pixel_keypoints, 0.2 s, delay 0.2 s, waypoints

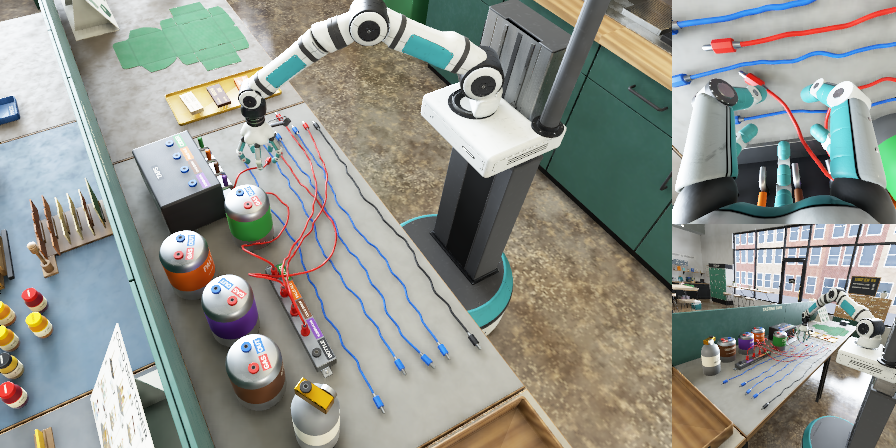R -247 -223 1726, 0 63 77, -55 65 -53, 74, tips 0 -45 147, 42 -14 147, 26 36 146, -27 36 147, -42 -14 147. Base. Camera 1285, 0 -63 -78

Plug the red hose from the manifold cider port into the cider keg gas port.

R419353504432384502416407505i500500500m500500500r500500500l500500500 B500500499
